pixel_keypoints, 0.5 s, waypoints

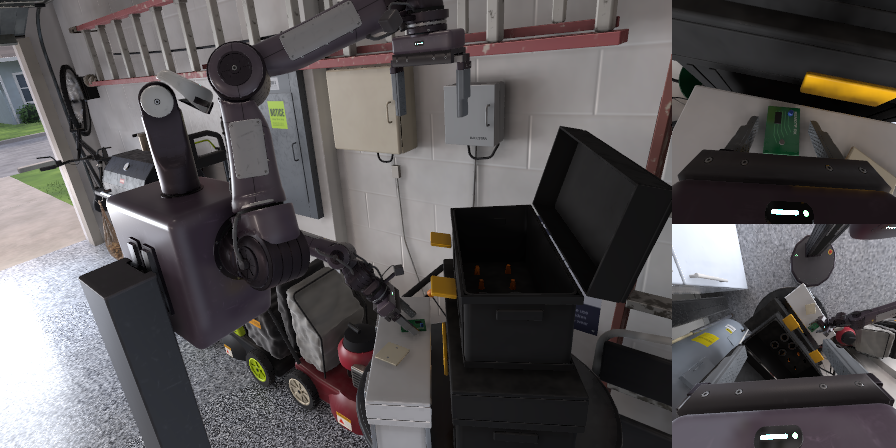R 161 -198 751, 12 92 38, -73 -18 66, 110. L 216 276 1239, 73 65 22, -8 39 -92, 72. Camera 1749, -12 -91 -38

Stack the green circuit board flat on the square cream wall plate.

R589214500 L545605500576654511574634491
